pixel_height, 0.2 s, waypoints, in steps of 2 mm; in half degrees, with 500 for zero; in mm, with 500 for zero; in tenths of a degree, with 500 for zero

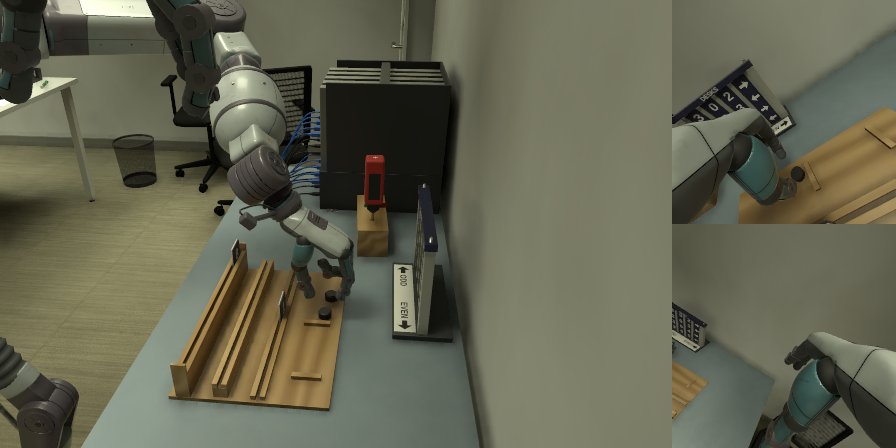R -171 94 398, 0 100 0, 100 0 -8, 119, tips 21 -14 152, 30 130 154, 6 130 155. L -20 587 828, 0 100 0, -99 0 10, 21, tips 21 -29 153, 22 -87 155, 8 -54 93. Base. Camera 1433, 0 47 88, 100 0 0

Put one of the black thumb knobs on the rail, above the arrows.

R105082670t500500500i500500500m500500500 L324294420500500500499t500500500i500501500m500500500 B500500500
